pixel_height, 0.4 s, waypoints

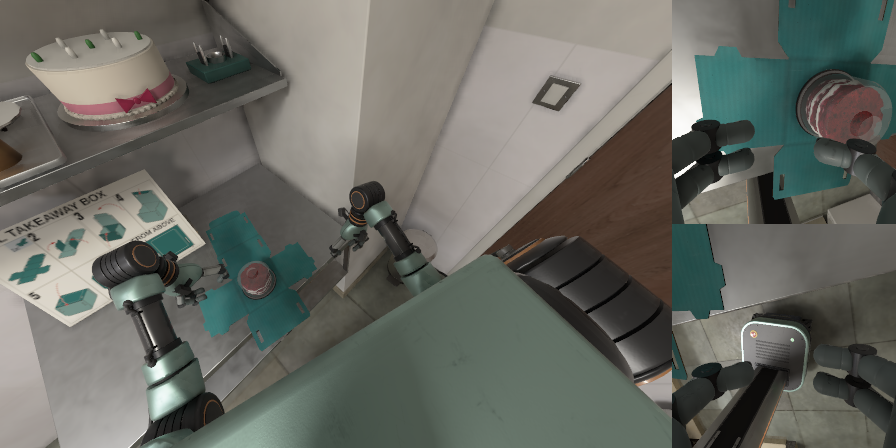R 32 654 362, -21 97 -15, 79 26 55, 42, tips 0 -30 130, 12 29 131, -12 29 131. L -340 610 223, 21 97 16, 78 -26 57, 42, tips 0 30 129, 12 -29 131, -12 -29 130. Base. Camera 725, 0 81 59, 100 0 0

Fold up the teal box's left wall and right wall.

R344251072500500500501t500500500i500500500m500500500 L212287115500500500501t500500500i500499499m500499500 B500575501
